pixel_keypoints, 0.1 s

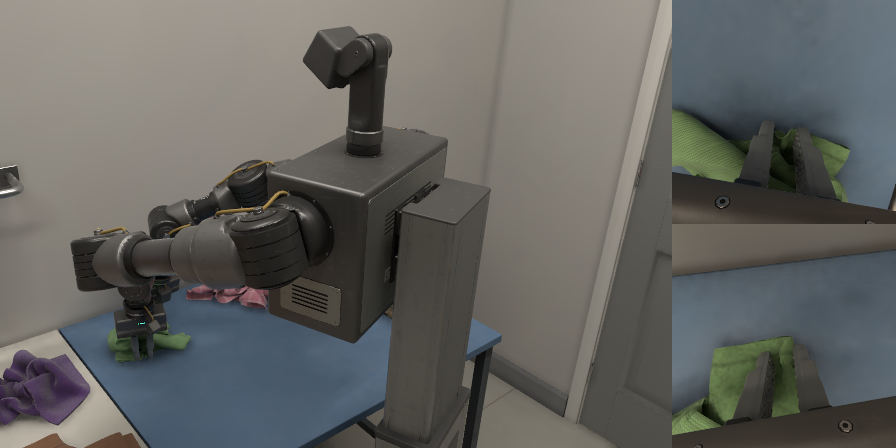R -481 229 1717, -28 75 60, 68 -29 67, 19. L -456 307 1555, -7 88 47, -92 13 -37, 19. Base. Camera 1755, 4 -91 -41

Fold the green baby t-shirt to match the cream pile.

R321582501311634502321628499 L303632500299696501313692499 B500500500
